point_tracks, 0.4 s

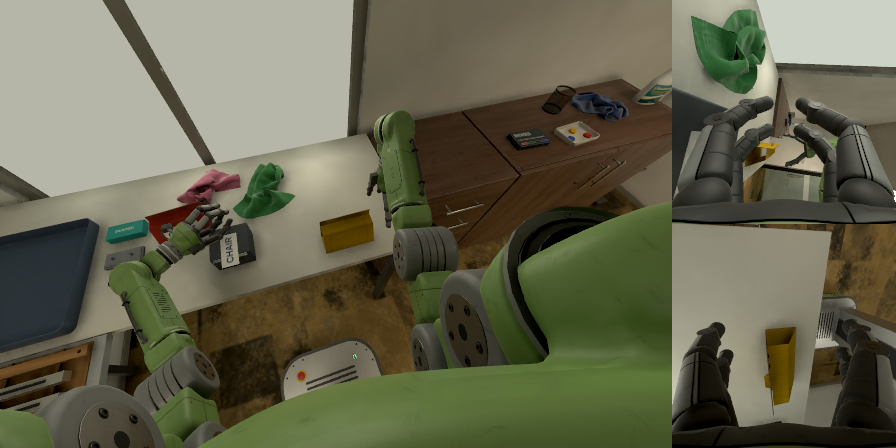R 150 -58 776, 5 66 75, 30 71 -64, 126, tips 18 -74 147, 18 74 147, -18 74 147, -18 -73 147. L -336 -27 727, 56 -61 56, 9 -63 -78, 24, tips 18 20 147, 18 -20 147, -18 -20 147, -18 20 146. Base. Head -18 58. Camera 757, 0 -52 -85
0: (387.0, 173.9, 0.686)
1: (373.4, 190.3, 0.822)
2: (393.2, 221.0, 0.729)
3: (0.018, -0.074, 0.147)
4: (0.018, 0.074, 0.147)
5: (-0.018, 0.074, 0.147)
6: (-0.018, -0.073, 0.147)
10: (184.6, 240.4, 0.660)
11: (219.0, 208.8, 0.710)
12: (223.0, 218.6, 0.744)
13: (0.018, 0.020, 0.147)
14: (0.018, -0.020, 0.147)
15: (-0.018, -0.020, 0.147)
16: (-0.018, 0.020, 0.146)
base: (0.000, 0.000, 0.000)
head: (-0.308, 1.018)

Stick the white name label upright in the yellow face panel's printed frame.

0: (386.4, 169.8, 0.693)
1: (373.3, 186.5, 0.830)
2: (392.2, 216.7, 0.737)
6: (-0.018, -0.074, 0.147)
10: (184.4, 240.5, 0.660)
11: (218.9, 208.9, 0.710)
12: (222.9, 218.6, 0.744)
14: (0.018, -0.019, 0.146)
15: (-0.018, -0.020, 0.146)
16: (-0.018, 0.020, 0.147)
base: (-0.018, -0.003, 0.013)
